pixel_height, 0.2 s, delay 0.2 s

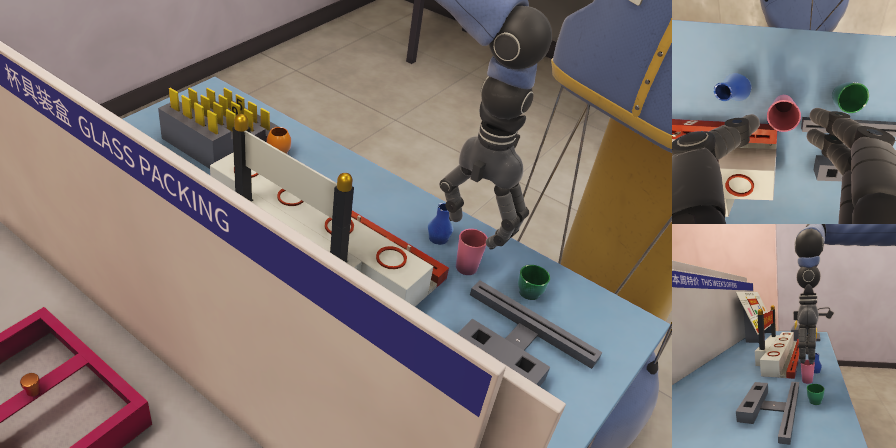R 299 829 977, 1 100 0, 75 -1 -66, 63, tips 0 -43 177, 15 42 178, -15 42 178. Base. Camera 942, 4 65 76, 100 -6 0

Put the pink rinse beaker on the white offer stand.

R472235082500499500495t500504500i500496500m500496500 B500500500
